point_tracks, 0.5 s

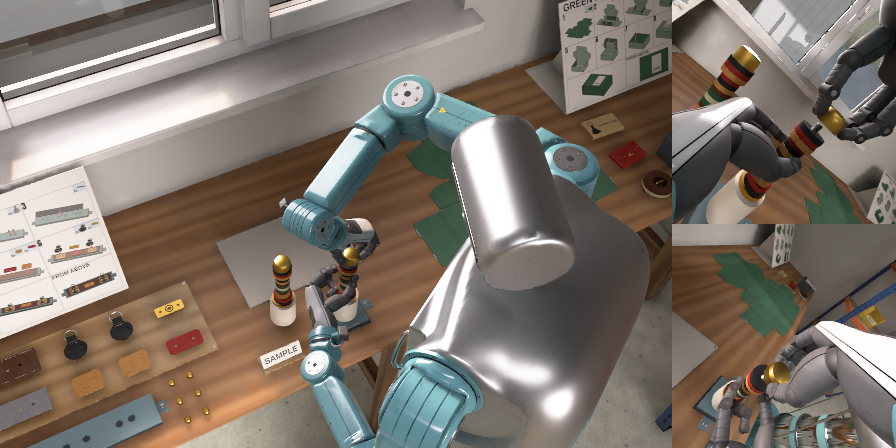R 30 62 1578, -4 58 81, 89 -36 30, 25, tips 15 28 124, 24 68 125, 7 67 125. L 21 103 1640, 64 -58 50, 77 54 -35, 11, tips 15 -29 124, 15 -66 125, 6 -44 64. Base. Camera 1558, 4 -59 -81
0: (353.7, 219.0, 1.481)
1: (340.1, 258.9, 1.571)
2: (360.1, 250.6, 1.585)
3: (0.015, 0.028, 0.124)
4: (0.024, 0.068, 0.125)
5: (0.007, 0.067, 0.125)
10: (306.5, 310.7, 1.580)
11: (351.0, 277.7, 1.635)
12: (339.3, 269.1, 1.646)
13: (0.015, -0.029, 0.124)
14: (0.015, -0.066, 0.125)
15: (0.006, -0.044, 0.064)
base: (0.000, 0.000, 0.000)

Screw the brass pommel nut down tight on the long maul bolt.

0: (351.7, 220.2, 1.492)
1: (341.4, 258.3, 1.585)
2: (354.7, 252.8, 1.594)
3: (0.017, 0.045, 0.119)
4: (0.022, 0.056, 0.122)
5: (0.006, 0.060, 0.122)
10: (306.5, 310.8, 1.580)
11: (348.9, 276.2, 1.637)
12: (341.3, 270.7, 1.644)
13: (0.016, -0.045, 0.119)
14: (0.018, -0.050, 0.120)
15: (0.006, -0.044, 0.063)
